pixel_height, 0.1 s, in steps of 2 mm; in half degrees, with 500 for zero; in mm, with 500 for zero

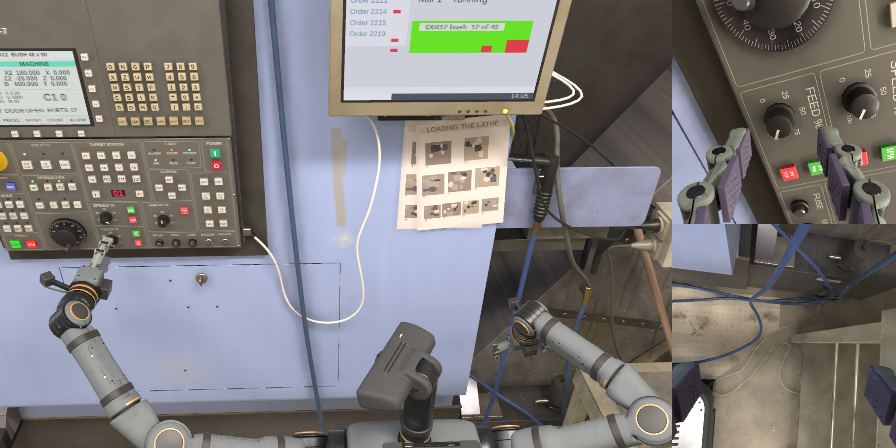R 492 1173 1186, 13 90 42, 98 -18 9, 106. L -535 872 1200, 1 -2 100, 26 -97 -2, 48. Camera 2133, 1 55 84, 100 -1 0

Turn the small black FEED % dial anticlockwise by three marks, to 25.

R518352480500500500500 L104252630
